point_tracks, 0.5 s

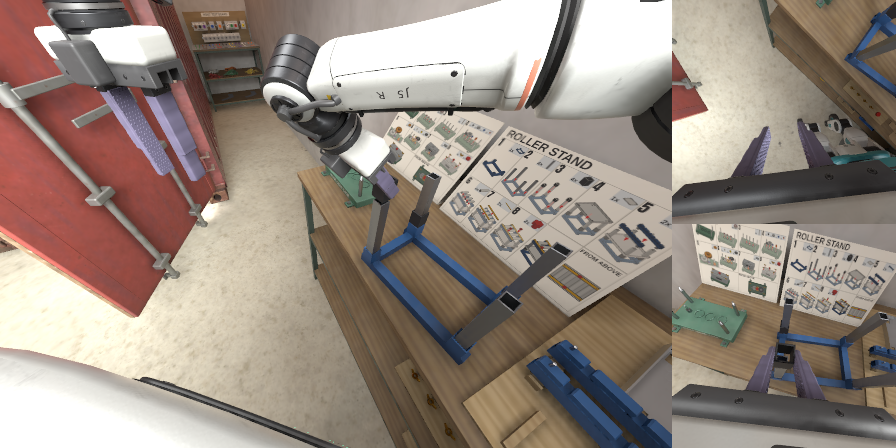R 95 -76 443, 53 29 80, 56 59 -58, 32. L -245 -88 350, 0 70 71, 96 19 -19, 50. Base. Head 15 45. Camera 526, 0 -70 -71
0: (355.6, 151.8, 0.347)
1: (374.6, 178.4, 0.458)
2: (392.6, 191.4, 0.428)
10: (126.8, 77.2, 0.264)
11: (197.0, 170.0, 0.343)
12: (159.6, 163.7, 0.357)
base: (0.000, 0.000, 0.000)
head: (0.270, 0.790)

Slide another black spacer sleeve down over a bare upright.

0: (353.7, 161.7, 0.361)
1: (378.2, 188.9, 0.462)
2: (384.8, 193.8, 0.450)
